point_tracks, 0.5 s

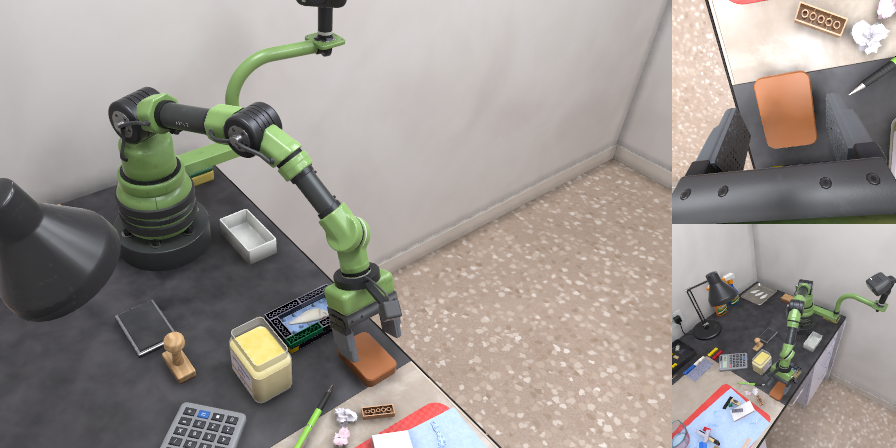R 52 177 964, 19 91 35, -81 35 -47, 73. Camera 807, 2 -77 -63
0: (354.6, 268.7, 0.921)
1: (391.9, 324.7, 0.986)
2: (344.7, 351.2, 0.942)

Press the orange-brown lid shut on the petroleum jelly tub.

0: (353.0, 285.3, 0.942)
1: (390.0, 338.6, 1.007)
2: (343.9, 365.5, 0.964)
